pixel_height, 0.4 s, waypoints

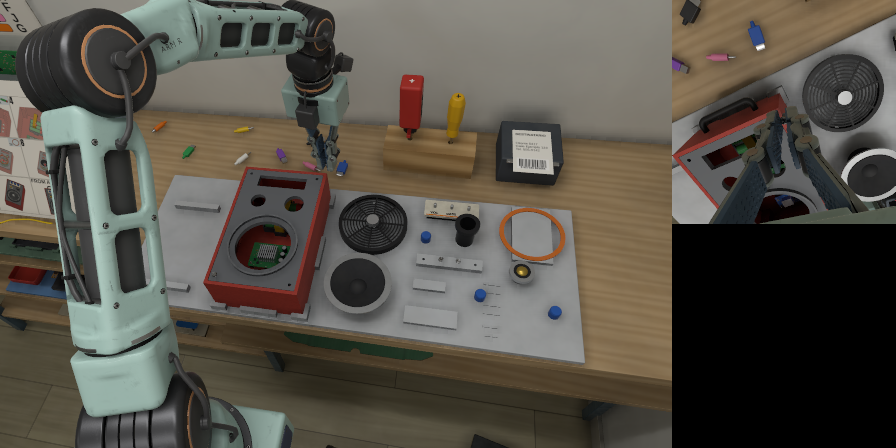R -82 711 642, 1 100 0, 94 -1 -35, 7. Base. Camera 862, -7 82 57, 100 9 0

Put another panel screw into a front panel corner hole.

R265153155500500500493 B500500500
